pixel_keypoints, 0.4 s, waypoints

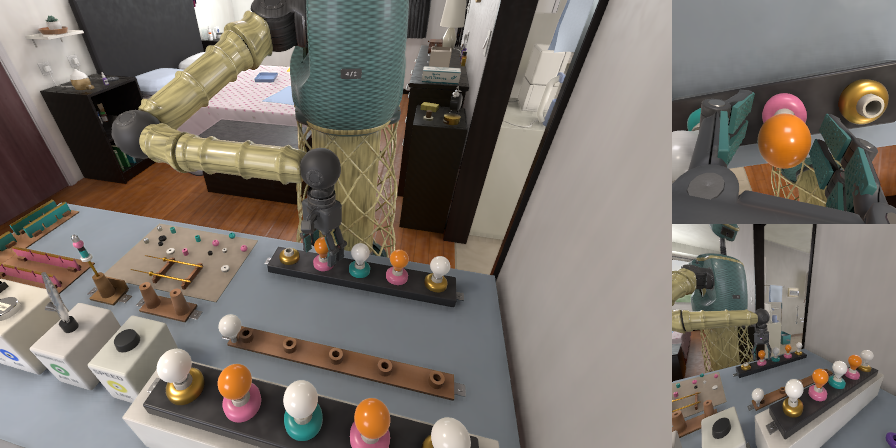R -32 66 865, 0 79 61, -75 -40 52, 72. Camera 656, -1 -79 -61

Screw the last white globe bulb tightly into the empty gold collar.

R469473432488547440458524436
